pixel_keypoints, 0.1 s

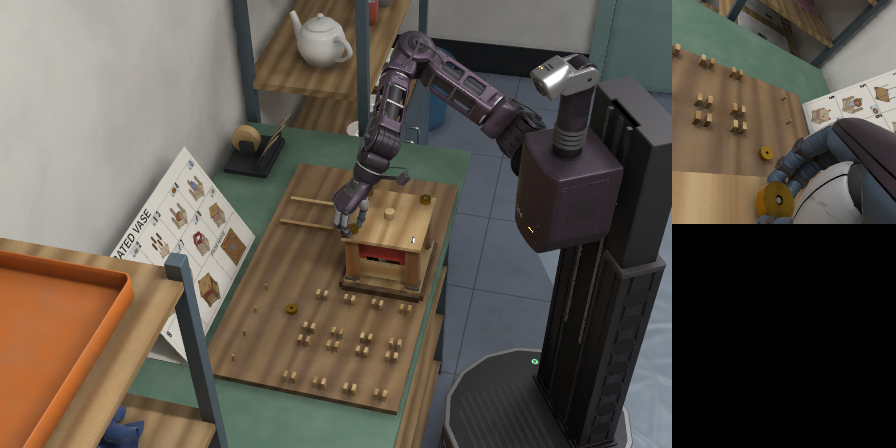R 38 8 1905, 4 74 67, -78 44 -44, 19, tips 12 24 104, 20 56 105, 5 55 105, -8 34 48, -18 33 44. Base. Camera 1468, -4 -74 -67

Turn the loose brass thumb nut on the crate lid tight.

R515441499521503495510505503t502512497i499494499m500493498r499501499l500501499 B500500500
